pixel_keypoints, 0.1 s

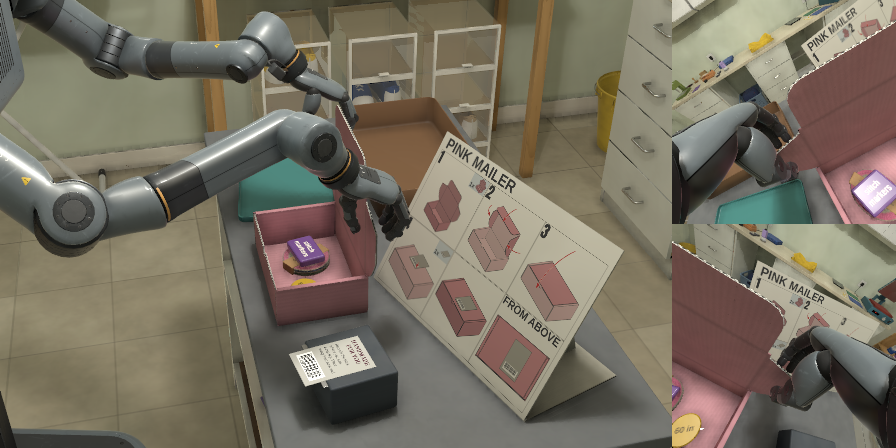R 56 0 1500, -3 73 68, 98 -12 18, 32, tips 17 23 123, 26 71 125, 6 71 124, -15 72 121. L -11 -162 1736, 5 91 41, -98 13 -18, 32, tips 17 -22 124, 26 -71 125, 6 -71 125, -15 -72 121. Base. Camera 1044, -1 -83 -56

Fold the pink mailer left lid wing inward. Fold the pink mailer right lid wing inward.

R538412500519500500547495500t500502500i500497500m500497500r500497500 L490275500481371500506367499t500497500i500503500m500504500r500504500 B500500500
